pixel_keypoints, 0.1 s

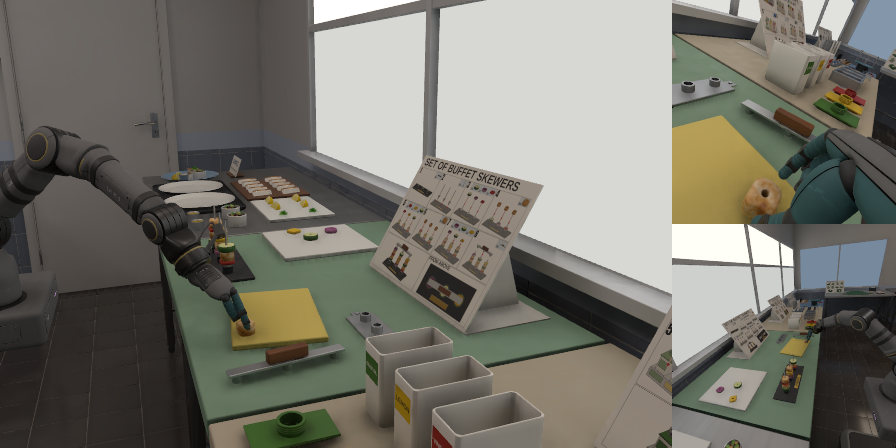R -170 168 1065, 38 82 44, 51 21 -83, 26, tips 13 12 105, 12 66 105, 5 36 62. Base. Camera 473, -1 -97 -25

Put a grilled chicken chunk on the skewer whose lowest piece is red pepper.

R377570506403643504412655508t500503500i501497500m500500500
